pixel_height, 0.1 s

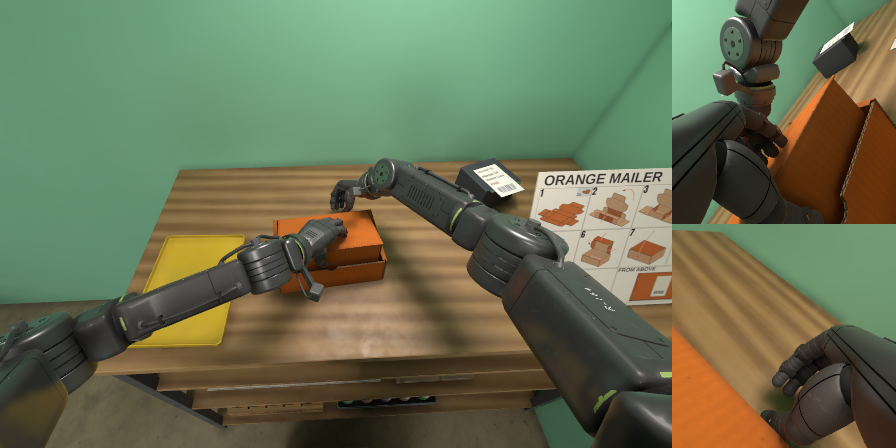R 6 574 538, -34 93 -17, -47 0 89, 22, tips 12 23 104, 17 57 105, 3 57 105, -11 57 103, -23 59 91. L -6 519 377, 23 92 32, -53 40 -75, 59, tips 14 -3 105, 17 -76 105, 4 -74 105, -10 -70 102, -23 -72 92. Base. Head -3 49. Camera 631, 0 76 65, 100 0 0

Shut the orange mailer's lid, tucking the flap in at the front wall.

R337209056500500500503t501497501i500500500m500501500r500500500l500500500 L332248110499501501485t499493500i500503500m500502500r500500500l500500500 B500500500
